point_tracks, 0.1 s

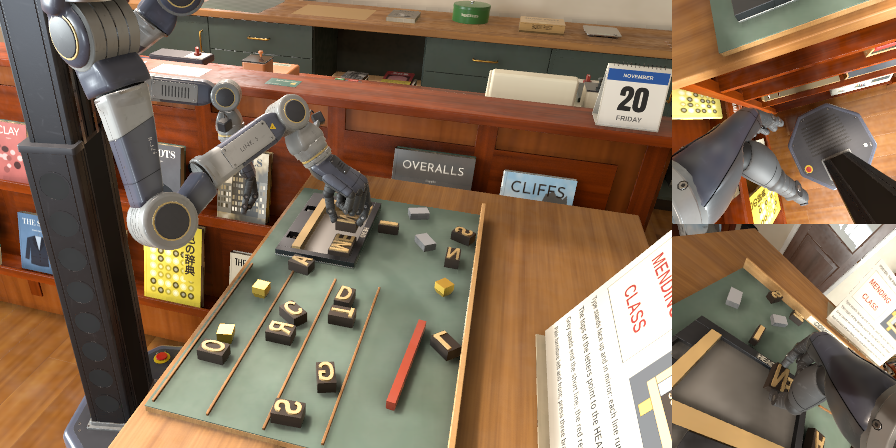R 24 -12 1159, 0 87 50, 96 13 -24, 24, tips 15 20 124, 15 72 125, 7 45 63, -10 42 56, -22 41 51. L -267 -65 1384, -56 79 25, -82 -50 -27, 96, tips 15 12 123, 21 -106 124, 4 -106 125, -13 -107 122, -28 -104 102. Base. Camera 645, 3 -86 -51
0: (347.4, 161.8, 1.099)
1: (336.4, 215.7, 1.164)
2: (357.6, 218.6, 1.154)
3: (0.015, 0.020, 0.124)
4: (0.015, 0.072, 0.125)
5: (0.007, 0.045, 0.063)
6: (-0.010, 0.042, 0.056)
7: (-0.022, 0.041, 0.051)
10: (248.8, 154.0, 1.354)
11: (200.7, 182.9, 1.368)
12: (243.6, 207.8, 1.399)
13: (0.015, 0.012, 0.123)
14: (0.021, -0.106, 0.124)
15: (0.004, -0.106, 0.125)
16: (-0.013, -0.107, 0.122)
17: (-0.028, -0.104, 0.102)
base: (0.000, 0.000, 0.000)

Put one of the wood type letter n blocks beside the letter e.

0: (348.1, 162.9, 1.102)
1: (340.4, 217.6, 1.164)
2: (354.3, 219.5, 1.157)
3: (0.016, 0.032, 0.122)
4: (0.016, 0.059, 0.123)
5: (0.007, 0.045, 0.064)
6: (-0.010, 0.043, 0.056)
7: (-0.021, 0.041, 0.052)
10: (248.6, 154.0, 1.354)
11: (200.6, 182.9, 1.368)
12: (243.5, 207.8, 1.399)
